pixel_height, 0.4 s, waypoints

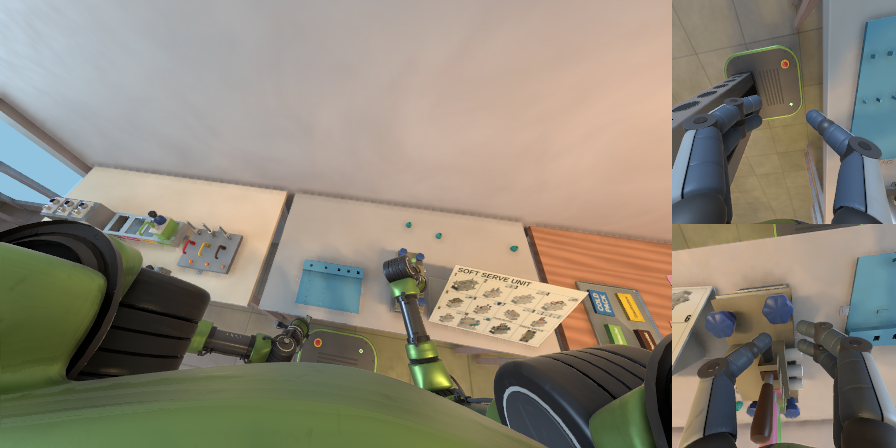R 258 867 211, 0 100 -1, -98 0 17, 27, tips 0 -22 145, 12 22 147, -12 21 146. L -125 944 74, 0 100 0, 41 0 91, 48, tips 0 34 146, 12 -32 147, -12 -32 146. Base. Camera 1022, 0 86 51, 100 0 0

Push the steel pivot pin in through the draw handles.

R402294156501499500507t500493500i500504500m500505500 L304332090497497499491t500495500i500505500m500504500 B500500500
